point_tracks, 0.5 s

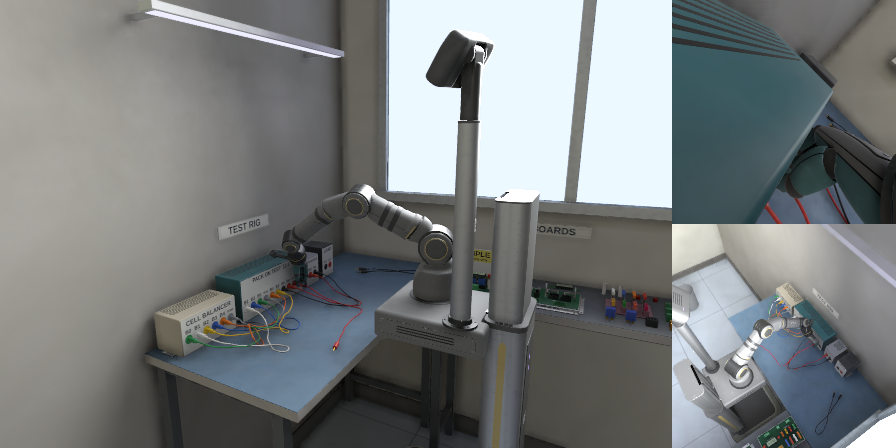R -138 223 1630, -8 97 21, 40 -16 90, 5, tips 12 31 104, 15 50 105, 2 46 106. Base. Camera 625, -2 -98 -22
0: (300.5, 251.6, 1.605)
1: (296.8, 283.1, 1.619)
2: (299.9, 281.2, 1.641)
3: (0.012, 0.031, 0.104)
4: (0.015, 0.050, 0.105)
5: (0.002, 0.046, 0.106)
base: (0.000, 0.000, 0.000)

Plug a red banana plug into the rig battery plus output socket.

0: (297.8, 251.4, 1.606)
1: (294.3, 282.7, 1.623)
2: (296.8, 281.2, 1.641)
3: (0.017, 0.058, 0.091)
4: (0.017, 0.033, 0.097)
5: (0.004, 0.035, 0.100)
